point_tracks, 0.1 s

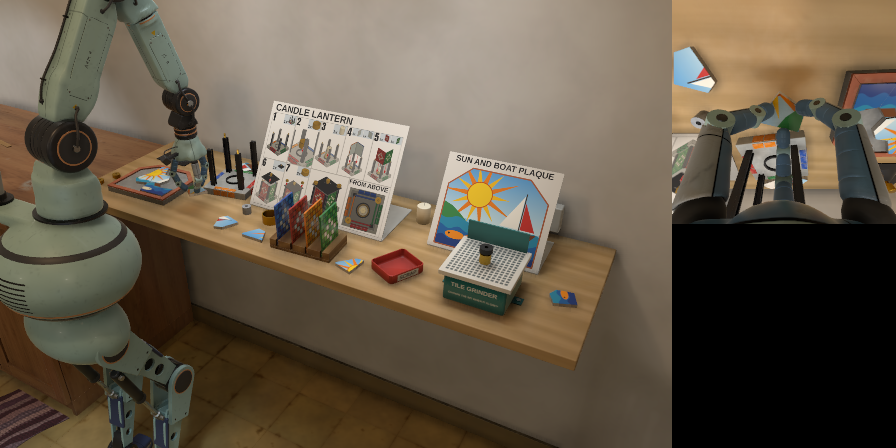R -398 -108 1733, 2 86 51, -50 -44 75, 31, tips 0 -21 146, 22 11 146, -22 11 146. Base. Camera 848, -2 -86 -51
0: (187.0, 145.0, 1.671)
1: (196.1, 188.1, 1.714)
2: (190.1, 181.0, 1.752)
3: (0.000, -0.021, 0.146)
4: (0.022, 0.011, 0.146)
5: (-0.022, 0.011, 0.146)
base: (0.000, 0.000, 0.000)

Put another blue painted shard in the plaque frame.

0: (173.9, 134.1, 1.690)
1: (184.5, 175.2, 1.742)
2: (176.0, 171.9, 1.762)
3: (0.000, -0.017, 0.144)
4: (0.013, 0.008, 0.143)
5: (-0.013, 0.008, 0.143)
